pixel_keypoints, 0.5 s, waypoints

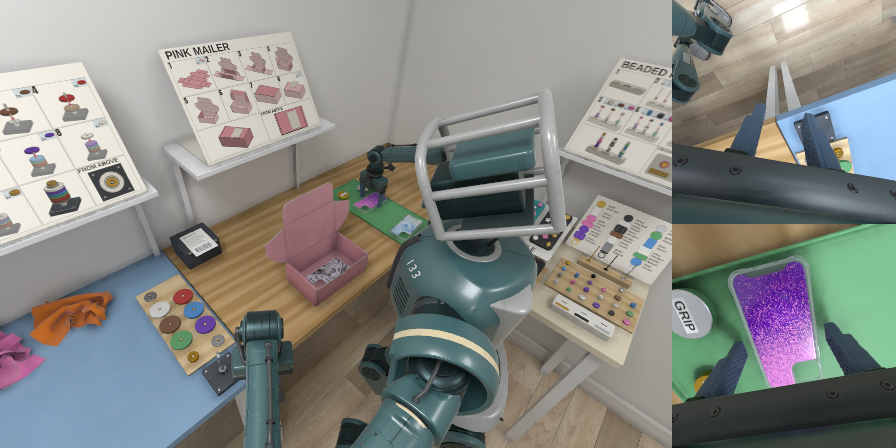R 146 -104 1426, -6 76 65, 70 49 -52, 87. L -152 331 711, -13 73 67, -98 3 -22, 40. Base. Camera 1663, 5 -76 -65

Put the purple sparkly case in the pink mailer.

R537428504525457500541471508 L426692500
